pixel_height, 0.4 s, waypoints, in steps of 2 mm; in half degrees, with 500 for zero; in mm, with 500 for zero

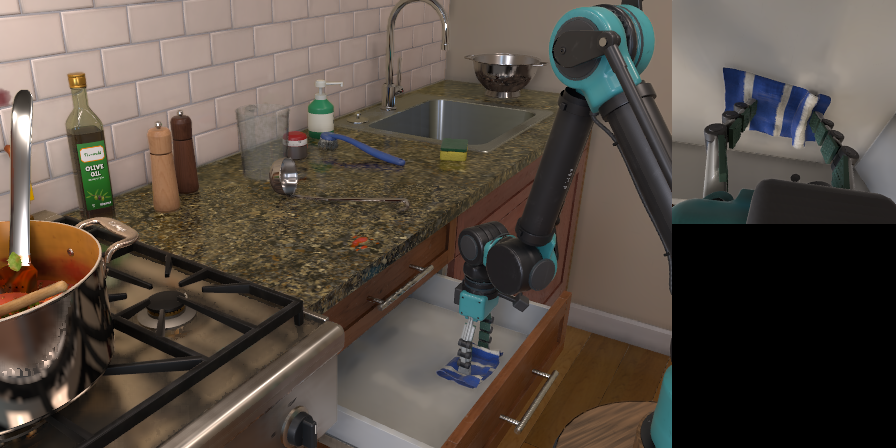R 279 776 1127, 1 100 1, 57 -2 82, 81. Camera 1414, 0 39 92, 100 0 0

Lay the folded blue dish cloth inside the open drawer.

R471359317500500499518
